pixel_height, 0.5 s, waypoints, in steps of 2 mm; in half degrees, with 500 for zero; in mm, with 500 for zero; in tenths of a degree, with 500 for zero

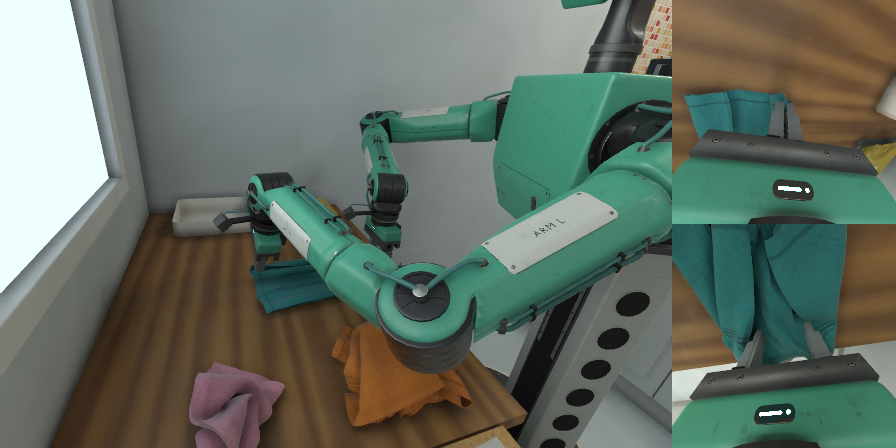R 144 432 728, 0 100 1, -34 -1 94, 57. L -145 401 631, -19 95 24, -32 -29 90, 3. Base. Camera 1227, 3 41 91, 100 -8 0

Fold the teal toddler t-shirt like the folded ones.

R376263396499500499500 L259274404510500503498 B500500500
